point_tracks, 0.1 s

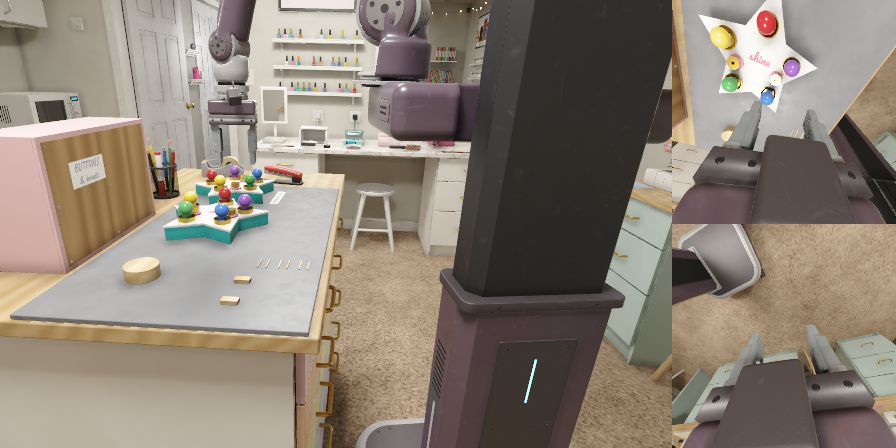R 507 -191 1047, -2 94 34, 13 -34 93, 63. L -220 -146 856, -3 94 35, 100 -1 10, 61. Base. Camera 348, 2 -94 -35
0: (531.8, 105.8, 1.005)
1: (528.2, 155.0, 1.008)
2: (518.2, 149.7, 1.085)
10: (231.8, 99.9, 0.814)
11: (253.9, 157.1, 0.860)
12: (216.4, 156.7, 0.852)
base: (0.000, 0.000, 0.000)

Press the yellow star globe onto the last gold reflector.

done
